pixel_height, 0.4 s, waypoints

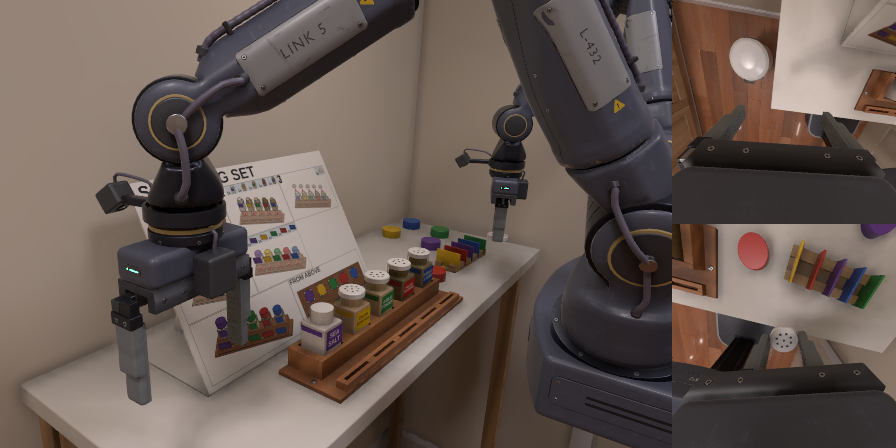R 348 320 1018, 1 100 0, 27 0 96, 40. L -126 269 430, 0 100 0, 54 0 84, 110. Base. Camera 427, 1 29 96, 100 -3 0

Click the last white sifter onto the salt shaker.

R479240113499500500490 L192356158500500500500 B500500500
